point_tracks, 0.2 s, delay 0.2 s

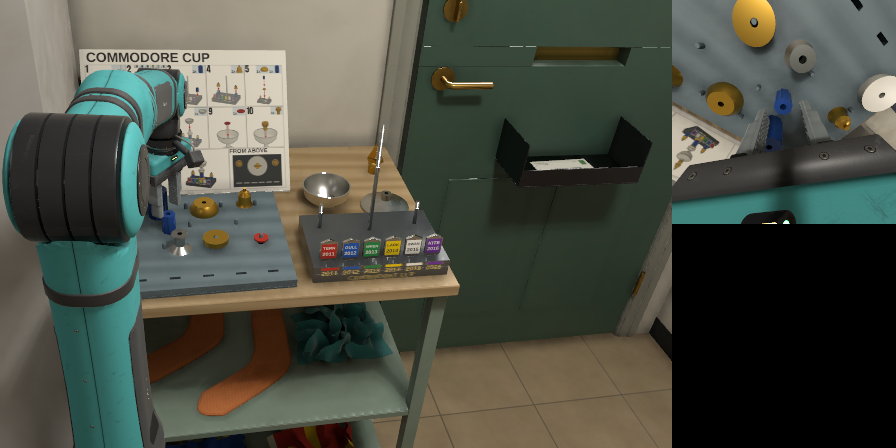R -318 -37 1300, -9 82 57, -43 48 -76, 42. Camera 1590, 8 -82 -57
0: (161.7, 146.8, 1.233)
1: (175.3, 195.8, 1.324)
2: (155.0, 211.0, 1.277)

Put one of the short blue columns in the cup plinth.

0: (163.5, 160.4, 1.248)
1: (176.8, 207.9, 1.340)
2: (156.8, 223.4, 1.293)
